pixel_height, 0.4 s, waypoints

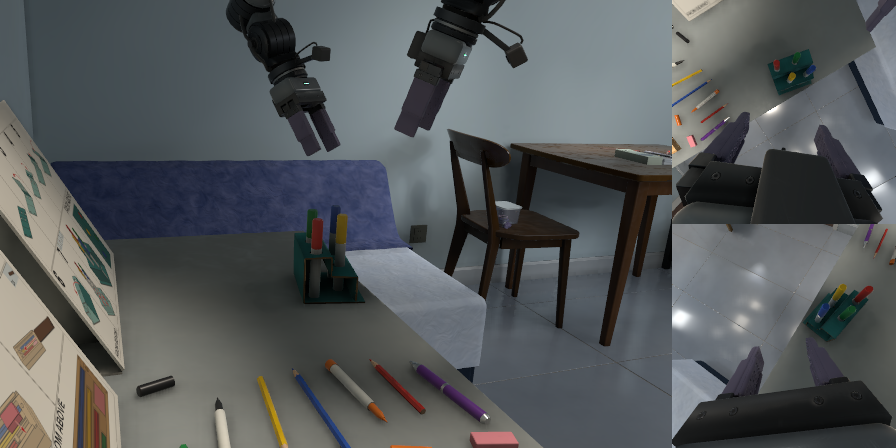R -16 155 1092, 48 84 -26, -48 0 -87, 60. L 117 84 868, -30 95 10, 34 0 94, 94. Base. Camera 362, 2 26 96, 100 -6 0

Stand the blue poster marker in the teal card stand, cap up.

done
